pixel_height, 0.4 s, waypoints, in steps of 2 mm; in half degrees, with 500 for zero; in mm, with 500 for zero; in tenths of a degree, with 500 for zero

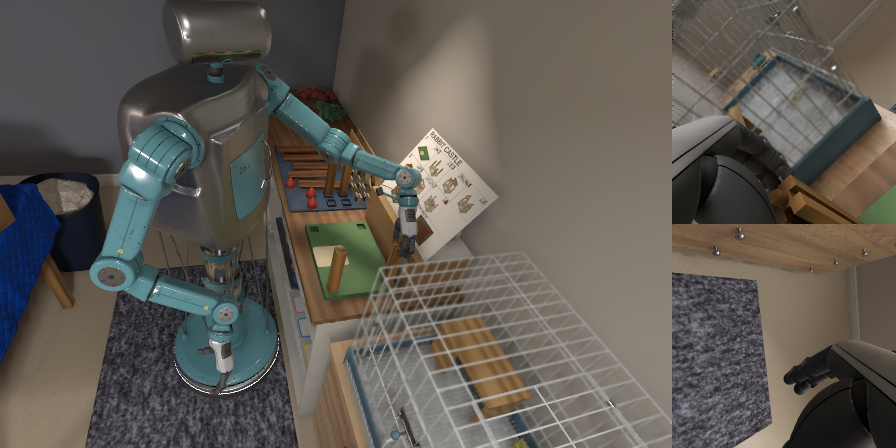R -215 1042 497, -56 83 -3, 56 35 -75, 96, tips 15 -12 123, 21 106 124, 4 106 125. L 322 767 812, -1 100 -1, -22 1 97, 45, tips 15 -17 125, 21 -77 126, 4 -77 125. Base. Camera 1774, 10 65 75, 99 -15 0

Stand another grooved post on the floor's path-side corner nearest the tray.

R208369366t500500500m500500500 L400230532500501500500t500500500i500500500m500499500
